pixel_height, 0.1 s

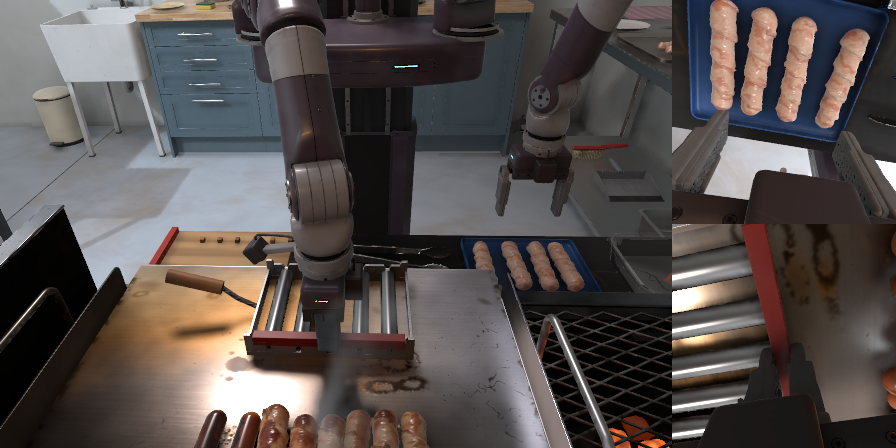R -25 479 451, 0 100 0, -7 0 -100, 13. L 351 489 775, 0 100 0, -100 0 6, 94. Base. Camera 625, -2 55 83, 100 3 0

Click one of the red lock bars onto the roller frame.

R328334147500500500521 L527207136500500500500 B500500500
